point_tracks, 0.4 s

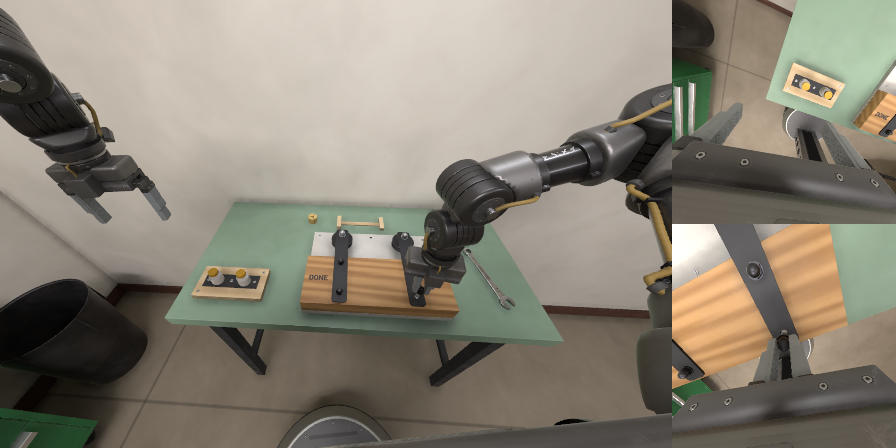R 208 155 546, 0 71 70, 97 16 -16, 16. L -416 -19 461, 0 71 70, 100 -5 5, 110. Base. Camera 1454, 0 -71 -70
0: (435.8, 256.7, 0.462)
1: (412.8, 285.3, 0.548)
2: (428.1, 288.2, 0.543)
10: (87.7, 160.9, 0.377)
11: (165.6, 212.3, 0.464)
12: (99.5, 215.5, 0.457)
base: (0.000, 0.000, 0.000)

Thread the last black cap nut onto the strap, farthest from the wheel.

0: (434.6, 259.0, 0.467)
1: (413.4, 287.1, 0.554)
2: (425.7, 289.6, 0.549)
10: (87.8, 160.9, 0.377)
11: (165.7, 212.3, 0.464)
12: (99.6, 215.5, 0.457)
